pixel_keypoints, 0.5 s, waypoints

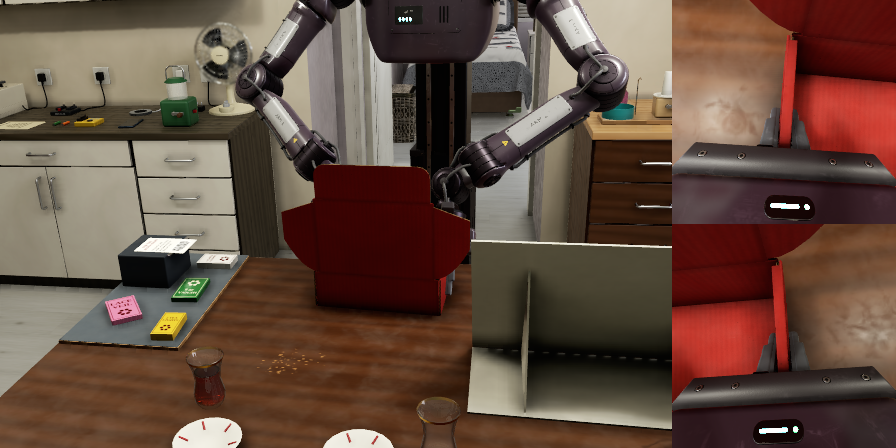R -17 117 1480, -8 98 -16, -96 -4 27, 13. L 213 128 1417, -10 98 -15, -96 -5 27, 10. Base. Camera 658, -5 -93 -35

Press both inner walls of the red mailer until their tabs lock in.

R497511506497595504485594503 L610519505600606503612608504 B500499500
